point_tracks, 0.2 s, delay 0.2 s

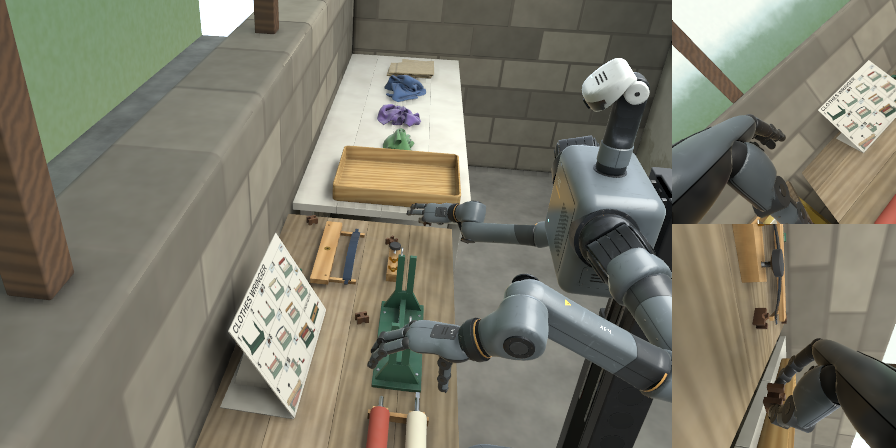R 327 -15 2198, -10 11 99, -98 -16 -8, 48, tips 16 26 124, 25 64 126, 6 117 123, -18 107 121. L 127 241 1034, -29 75 60, 87 46 -16, 96, tips 17 13 122, 29 -106 123, 6 -107 125, -18 -107 121. Base. Camera 1225, 2 -85 -53
0: (435.5, 214.5, 2.079)
1: (435.9, 220.3, 2.201)
2: (417.5, 217.2, 2.195)
3: (0.016, 0.026, 0.124)
4: (0.025, 0.064, 0.126)
5: (0.006, 0.117, 0.123)
6: (-0.018, 0.107, 0.121)
10: (438.3, 319.6, 0.962)
11: (441.8, 383.8, 1.024)
12: (380.2, 349.3, 1.043)
13: (0.017, 0.013, 0.122)
14: (0.029, -0.106, 0.123)
15: (0.006, -0.107, 0.125)
16: (-0.018, -0.107, 0.121)
base: (0.000, 0.000, 0.000)

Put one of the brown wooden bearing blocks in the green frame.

0: (433.4, 201.8, 2.034)
1: (431.1, 207.9, 2.155)
2: (416.5, 205.6, 2.150)
3: (0.019, 0.035, 0.122)
4: (0.024, 0.054, 0.123)
10: (438.4, 319.6, 0.962)
11: (441.9, 383.8, 1.024)
12: (380.2, 349.3, 1.043)
